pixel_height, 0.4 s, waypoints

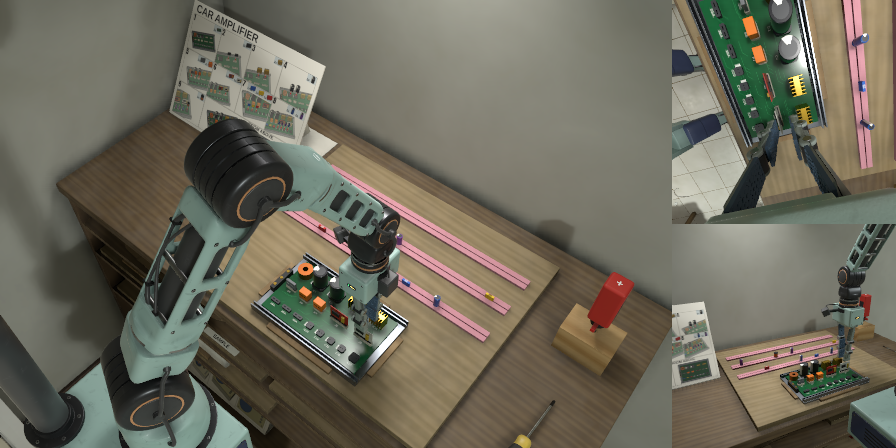R 54 1067 664, 1 100 0, 64 -1 77, 20. Base. Camera 1170, 0 77 64, 100 0 0

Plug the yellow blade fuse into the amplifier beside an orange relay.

R411294131500500500500 B500500500
